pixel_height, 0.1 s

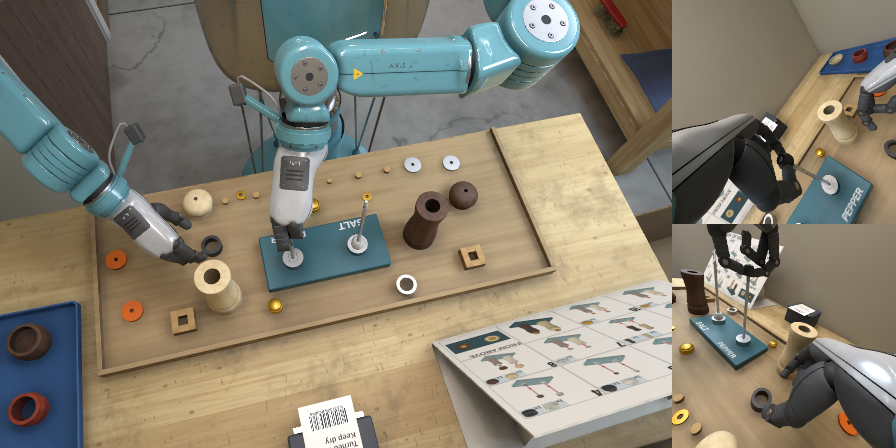R -201 744 302, 36 91 21, 51 0 -86, 29, tips 15 16 124, 16 77 125, 6 44 75. L -38 639 284, 1 100 -2, 7 1 100, 7, tips 18 -31 106, 18 -62 108, 6 -44 63. Base. Camera 819, 3 91 41, 100 -4 0

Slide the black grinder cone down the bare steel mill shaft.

R204239050500500500499t500500500i500499500m500500500 L291225176500500500493t500498498i501505498m500500500 B500500500
